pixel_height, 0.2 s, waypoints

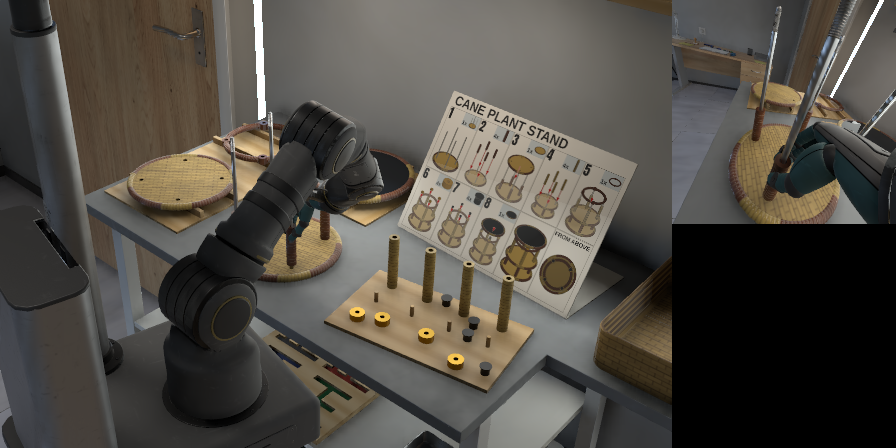R -78 909 1405, -46 88 -14, -30 0 95, 14, tips 12 26 104, 17 52 106, 4 54 105. Base. Camera 1005, 0 53 84, 100 -1 0

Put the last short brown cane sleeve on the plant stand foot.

R290237085500500500486t501504500i501498500m500499499
